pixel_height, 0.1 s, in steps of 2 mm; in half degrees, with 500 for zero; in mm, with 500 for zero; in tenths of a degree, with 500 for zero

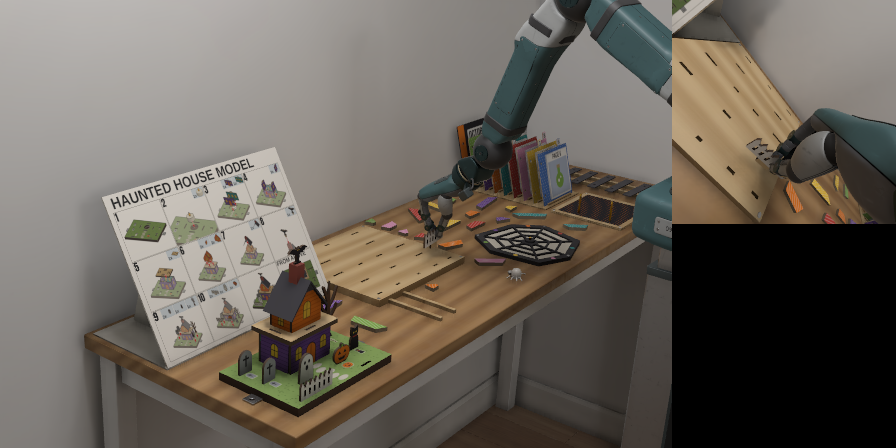R 231 744 1975, 5 99 15, -81 -5 59, 0, tips 15 39 125, 21 53 126, 4 54 125. Base. Camera 1620, 1 35 94, 100 -3 0

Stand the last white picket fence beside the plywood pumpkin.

R455233442500501500500t501510497i499492497m500498499 B500500500
